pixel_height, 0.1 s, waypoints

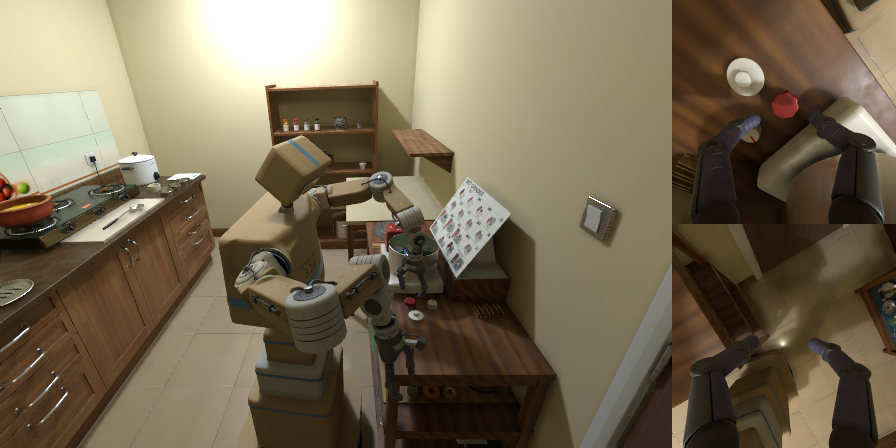R 143 680 521, 28 94 -19, -55 0 -83, 57, tips 0 -37 146, 0 37 146. L 258 751 966, 0 100 0, -69 0 73, 56, tips 0 37 146, 0 -36 147. Base. Camera 822, -2 43 90, 100 4 0

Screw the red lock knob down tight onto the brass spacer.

R404382142500500500501t500499500i500500500 L409298029500500500501t500500500i500500500 B500500500
